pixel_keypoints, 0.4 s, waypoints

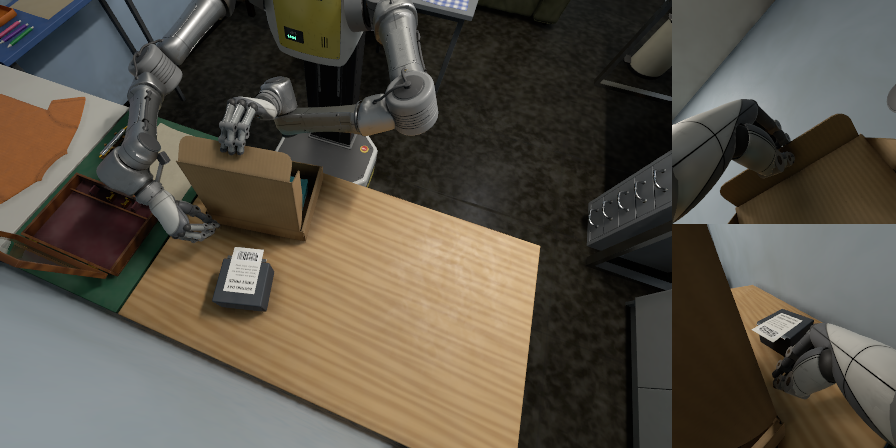R -327 3 806, 54 20 82, 31 86 -41, 0, tips 17 44 134, 25 55 136, 7 54 135, -11 55 132. L -220 -157 634, -26 95 -17, 5 19 98, 0, tips 18 -44 133, 24 -59 135, 7 -58 135, -11 -59 132. Base. Camera 812, 1 -43 -90

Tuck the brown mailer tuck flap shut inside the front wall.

R332486500376497500377506500t500504499i499497499m500500500r500500500 L414322528398398521394392522t498485494i499512495m499509495r500505498 B500500500
